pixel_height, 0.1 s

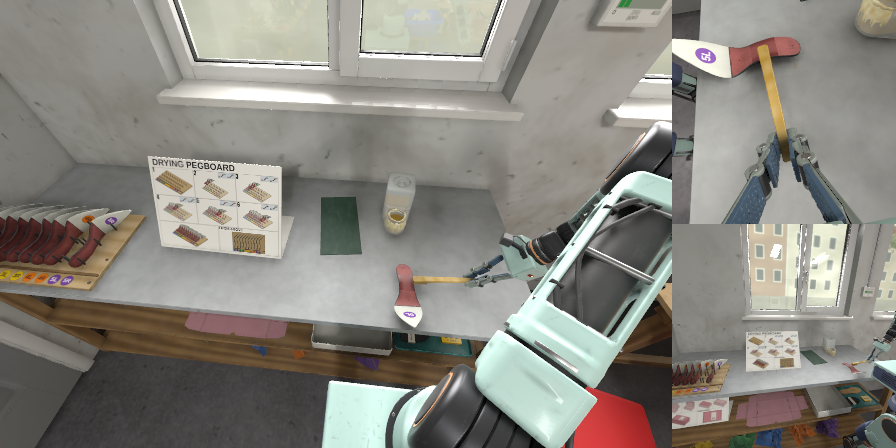R 398 711 407, -51 86 9, 4 -9 100, 13. Base. Head 6 49. Camera 762, 0 75 66, 100 0 0

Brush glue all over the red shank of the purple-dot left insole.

R464278051500500500496 B500500500 E499500
